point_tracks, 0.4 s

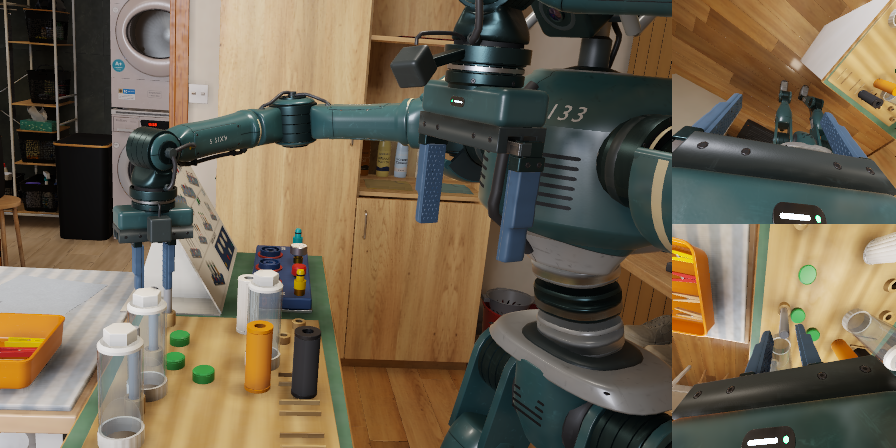R -285 90 1036, -7 96 25, 87 -6 49, 32. L 113 2 577, -7 96 25, -43 -26 86, 110. Base. Camera 515, 7 -96 -25
0: (152.5, 206.2, 1.005)
1: (135.3, 282.7, 1.023)
2: (168.9, 279.2, 1.048)
10: (482.4, 84.9, 0.547)
11: (423.9, 207.6, 0.634)
12: (514.5, 247.1, 0.521)
base: (0.000, 0.000, 0.000)

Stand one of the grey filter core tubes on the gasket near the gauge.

0: (152.5, 229.3, 1.014)
1: (135.5, 304.7, 1.032)
2: (168.7, 300.7, 1.058)
10: (482.3, 85.0, 0.547)
11: (423.8, 207.7, 0.634)
12: (514.4, 247.2, 0.521)
